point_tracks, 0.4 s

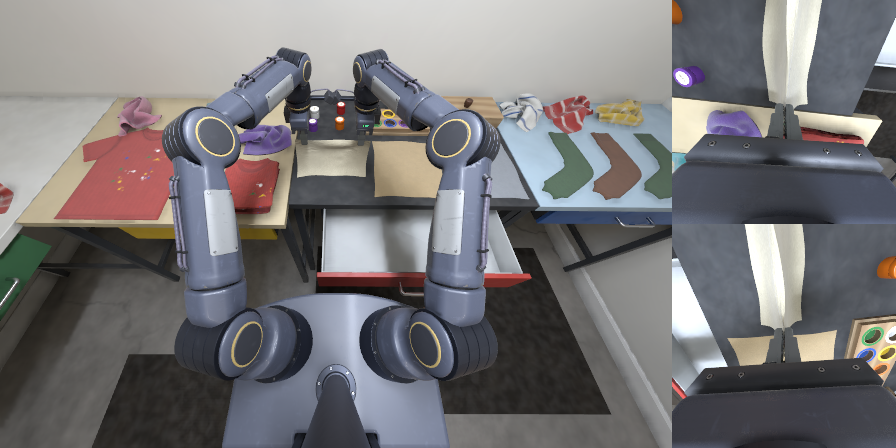R 82 -275 739, -1 43 90, 1 -90 43, 2. L -104 -276 735, -1 43 90, -1 90 -43, 2. Base. Head 0 60. Camera 1426, 1 -50 -87
0: (364.5, 106.7, 0.631)
1: (360.1, 142.0, 0.734)
2: (359.8, 137.1, 0.744)
10: (298.3, 105.7, 0.627)
11: (303.2, 141.3, 0.731)
12: (303.6, 136.4, 0.740)
base: (0.000, 0.000, 0.000)
head: (0.001, 1.048)

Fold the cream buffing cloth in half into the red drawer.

0: (366.0, 96.3, 0.603)
1: (361.2, 134.2, 0.707)
2: (360.8, 128.2, 0.718)
10: (296.9, 95.9, 0.599)
11: (302.3, 133.2, 0.705)
12: (302.8, 128.5, 0.713)
